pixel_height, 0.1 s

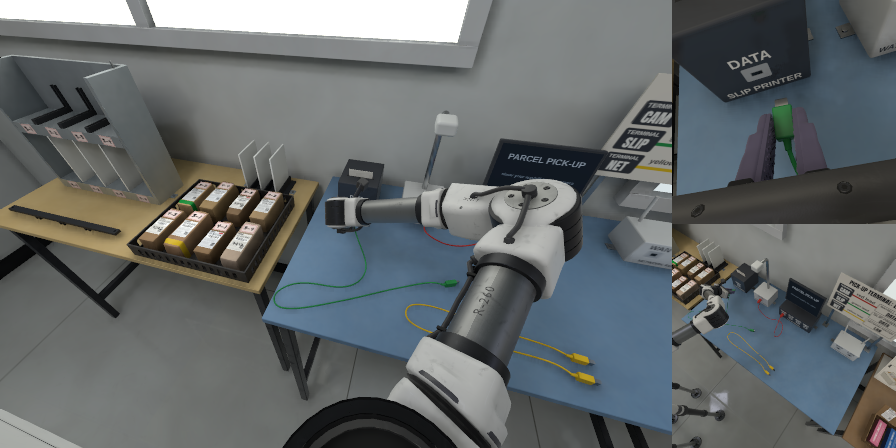R 64 552 618, 25 65 72, 94 1 -34, 17. Base. Camera 627, 0 69 72, 100 0 0

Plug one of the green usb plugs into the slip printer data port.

R352211060500490500492 B500500500
